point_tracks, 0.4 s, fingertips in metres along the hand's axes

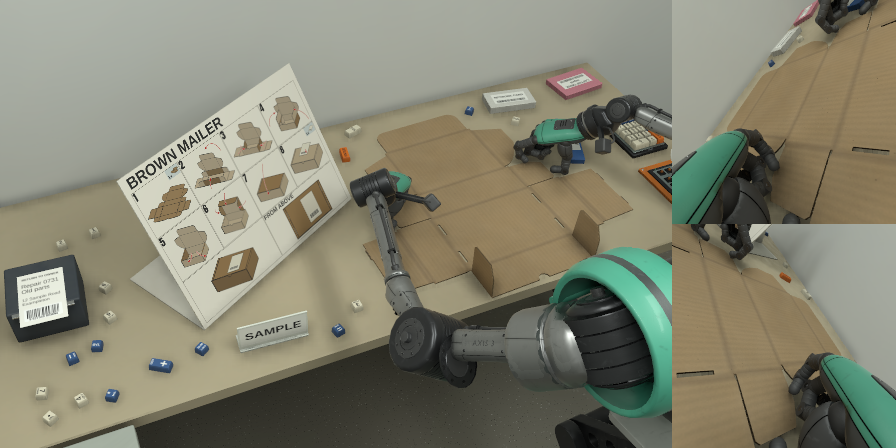R 427 -118 1664, -13 67 73, -93 -34 14, 29, tips 15 17 107, 16 78 107, 6 43 75, -10 41 66, -21 39 60. L 122 -18 1565, 5 62 79, -33 75 -57, 30, tips 16 -16 107, 16 -78 107, 6 -43 74, -10 -40 66, -21 -39 60. Base. Camera 1089, 0 -71 -70
0: (556.2, 124.2, 1.577)
1: (548.2, 171.2, 1.661)
2: (525.6, 163.5, 1.668)
3 thumb: (0.015, 0.017, 0.107)
4 index: (0.016, 0.078, 0.107)
5 middle: (0.006, 0.043, 0.075)
6 ring: (-0.010, 0.041, 0.066)
7 little: (-0.021, 0.039, 0.060)
10: (397.1, 174.0, 1.470)
11: (392.7, 223.6, 1.551)
12: (400.0, 204.9, 1.579)
13 thumb: (0.016, -0.016, 0.107)
14 index: (0.016, -0.078, 0.107)
15 middle: (0.006, -0.043, 0.074)
16 ring: (-0.010, -0.040, 0.066)
17 little: (-0.021, -0.039, 0.060)
base: (0.000, 0.000, 0.000)

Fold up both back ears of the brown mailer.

0: (555.5, 117.1, 1.560)
1: (546.8, 165.4, 1.643)
2: (524.6, 157.5, 1.650)
3 thumb: (0.020, 0.017, 0.106)
10: (402.0, 165.0, 1.458)
11: (397.9, 214.9, 1.539)
12: (405.0, 196.4, 1.567)
13 thumb: (0.019, -0.017, 0.106)
15 middle: (0.006, -0.044, 0.074)
